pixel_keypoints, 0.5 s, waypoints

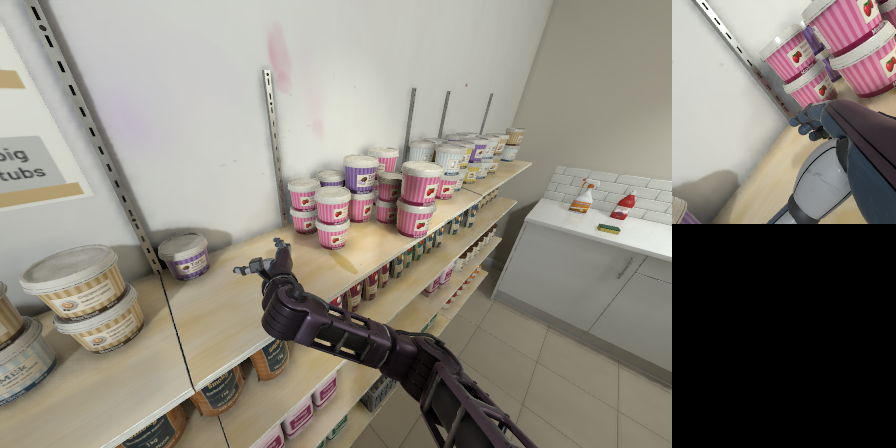R -178 70 515, -85 -9 53, 51 -44 74, 81, tips 13 -19 98, 18 98 99, 3 99 100, -10 99 97, -24 96 80. Base. Head -11 28. Camera 1687, 0 -88 -47

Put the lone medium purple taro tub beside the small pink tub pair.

R404568479347575469388540481t500500500i500501499m500500500r500500500l500500500 B500500500 E501500
